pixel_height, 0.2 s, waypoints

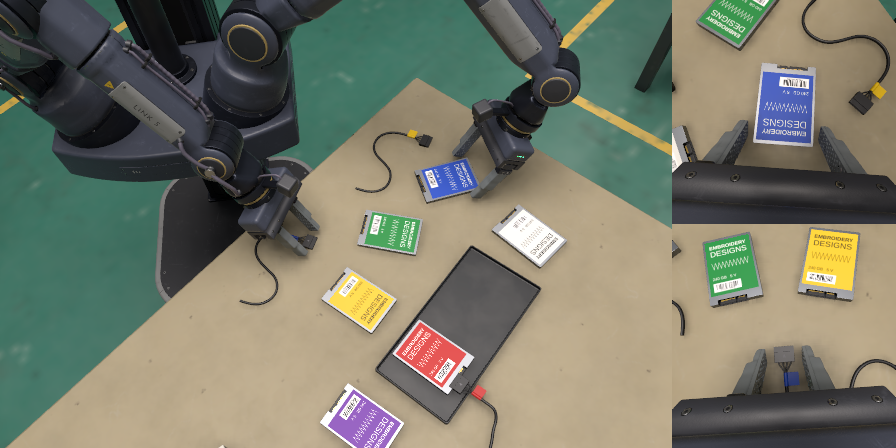R -125 862 482, 48 86 -20, -38 0 -93, 41. L 163 862 602, -49 87 -12, -24 0 97, 83. Camera 878, -7 86 50, 100 8 0

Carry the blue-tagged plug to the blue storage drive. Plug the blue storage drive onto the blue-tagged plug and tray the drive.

R304236016500500500460 L469170016500500500460
